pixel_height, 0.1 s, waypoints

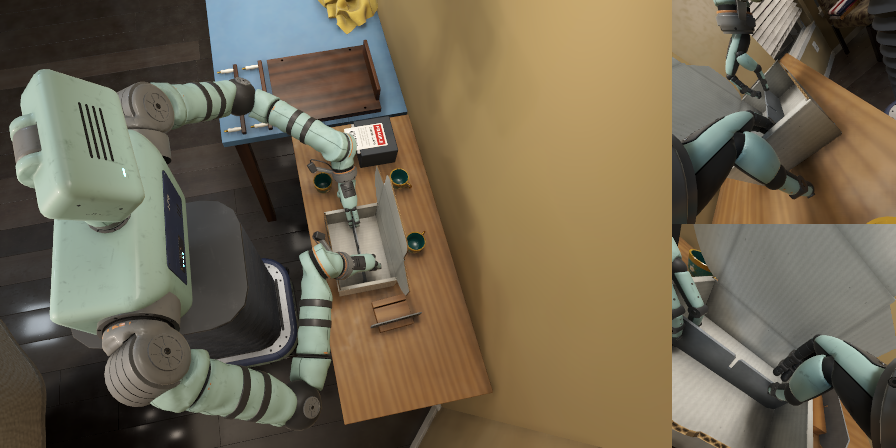R 74 1056 279, 11 99 10, 99 -12 10, 12, tips 12 26 104, 17 50 107, 3 51 105. L 31 1089 443, 3 100 -8, -34 8 94, 70, tips 13 2 105, 18 -81 106, 3 -81 105. Base. Camera 1127, 0 94 35, 100 0 0

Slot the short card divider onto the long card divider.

R365263098500500500508t501498500i500507499m500503500 L346211038500500500499t500500500i500500500m500500500 B500500500
